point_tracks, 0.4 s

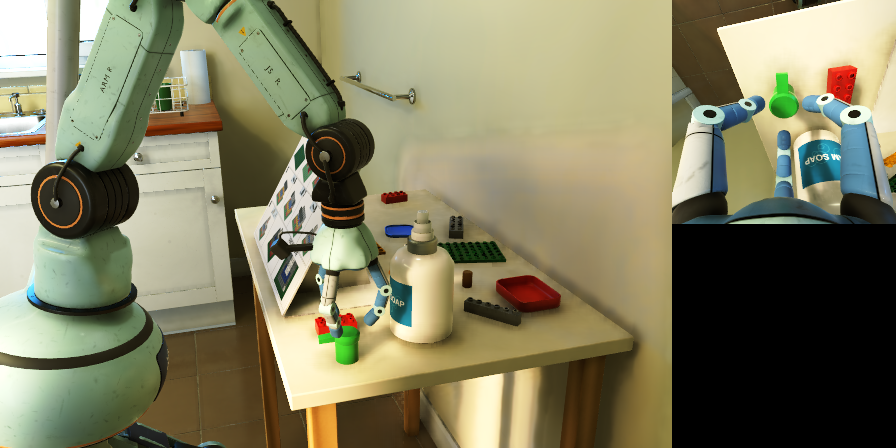R 16 137 895, 4 94 33, 43 -31 85, 49, tips 0 -33 146, 28 16 146, -28 16 146. Base. Camera 497, -3 -94 -33
0: (342.9, 240.2, 0.856)
1: (335.4, 327.5, 0.866)
2: (355.2, 306.4, 0.925)
3: (0.000, -0.033, 0.146)
4: (0.028, 0.016, 0.146)
5: (-0.028, 0.016, 0.146)
base: (0.000, 0.000, 0.000)

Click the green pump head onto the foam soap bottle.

0: (343.4, 268.4, 0.869)
1: (337.5, 352.4, 0.884)
2: (354.3, 333.0, 0.934)
3: (0.000, -0.029, 0.146)
4: (0.024, 0.014, 0.146)
5: (-0.024, 0.014, 0.146)
